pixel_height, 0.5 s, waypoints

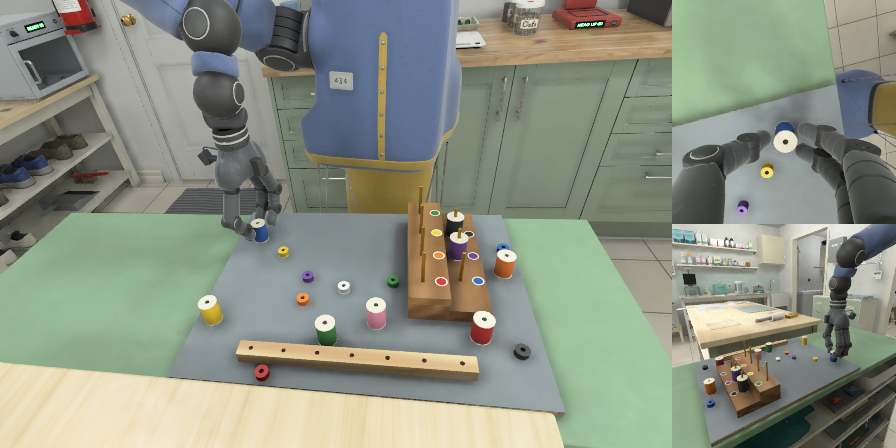R -201 454 615, 1 100 2, 44 -3 90, 33, tips 0 -28 176, 15 27 178, -15 26 178. Camera 509, -5 61 79, 100 9 0

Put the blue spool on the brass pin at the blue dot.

R256222055500500500491t500504500i500495500m500496500
